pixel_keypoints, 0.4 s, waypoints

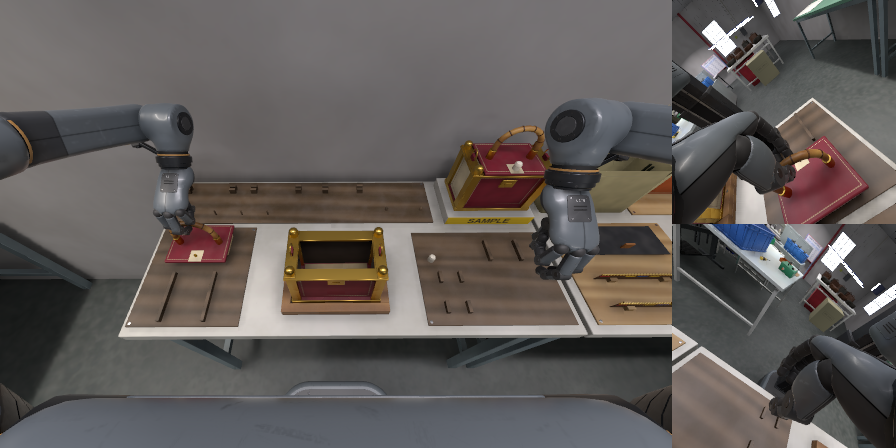R 371 57 491, 0 58 82, 0 82 -58, 32, tips 16 23 124, 26 71 124, 6 71 125, -13 40 66. L -353 -2 642, -2 59 81, 2 -81 59, 8, tips 17 -34 123, 25 -58 124, 6 -58 124, -14 -43 57. Base. Head 0 55. Camera 1405, 0 -57 -82

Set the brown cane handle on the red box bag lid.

R757486500700530497711564503t500500500i500500500m500500500r500500500 L323444500352488503347506497t500501500i500499500m500499500r500500500 B500500500 E501500
